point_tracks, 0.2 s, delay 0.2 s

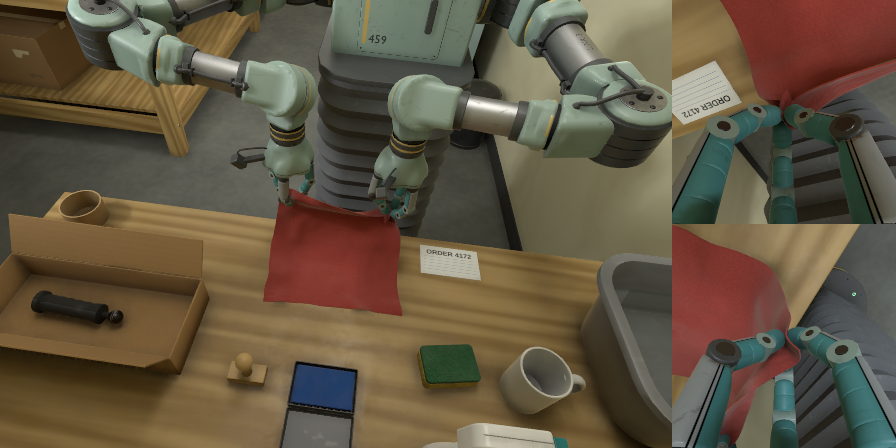R -93 -54 780, -6 65 76, 17 -74 65, 4, tips 0 -8 147, 9 6 148, -10 6 148. L 111 -31 768, -6 65 76, -100 -2 -6, 5, tips 0 9 147, 8 -7 147, -9 -7 147. Camera 676, 6 -65 -75
0: (287.3, 149.2, 0.689)
1: (287.6, 200.6, 0.772)
2: (290.5, 192.4, 0.788)
3: (0.000, -0.008, 0.147)
4: (0.009, 0.006, 0.148)
5: (-0.010, 0.006, 0.148)
10: (402.0, 160.7, 0.678)
11: (384.3, 207.1, 0.768)
12: (396.7, 207.5, 0.769)
13: (0.000, 0.009, 0.147)
14: (0.008, -0.007, 0.147)
15: (-0.009, -0.007, 0.147)

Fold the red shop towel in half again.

0: (285.2, 157.1, 0.680)
1: (286.0, 207.5, 0.764)
2: (288.5, 200.5, 0.777)
3: (0.000, -0.006, 0.145)
4: (0.007, 0.004, 0.147)
5: (-0.007, 0.004, 0.146)
10: (401.4, 169.6, 0.669)
11: (384.7, 215.5, 0.759)
12: (395.0, 215.8, 0.760)
13: (0.000, 0.005, 0.144)
14: (0.009, -0.005, 0.147)
15: (-0.009, -0.005, 0.147)
